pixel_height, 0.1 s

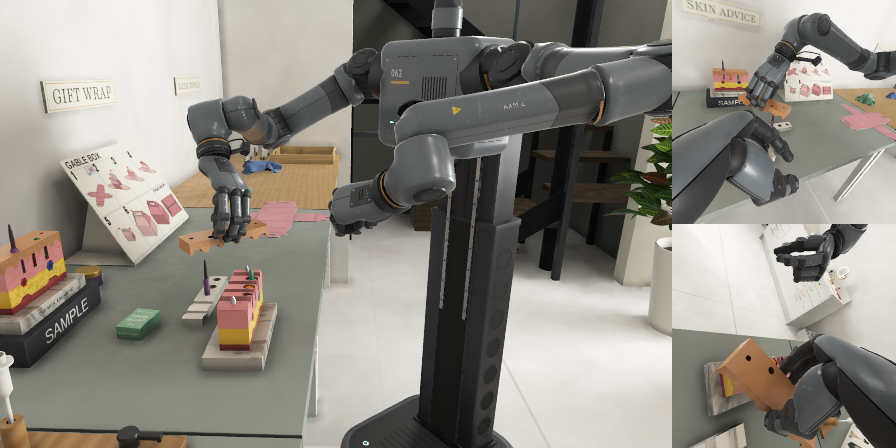R -206 285 855, -19 97 -15, 64 1 -77, 44, tips 17 15 124, 26 76 125, 6 76 125, -15 72 121. L 40 247 791, 12 70 71, 99 0 -16, 7, tips 17 -30 124, 25 -63 125, 6 -43 75, -13 -40 66. Base. Camera 471, 0 30 95, 100 -1 0

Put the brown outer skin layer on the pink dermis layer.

R230236185500468499486t502527494i499484497m500490498r500497499 L357221224500500500499t499500499i500500500m500500500r500500500 B500500500
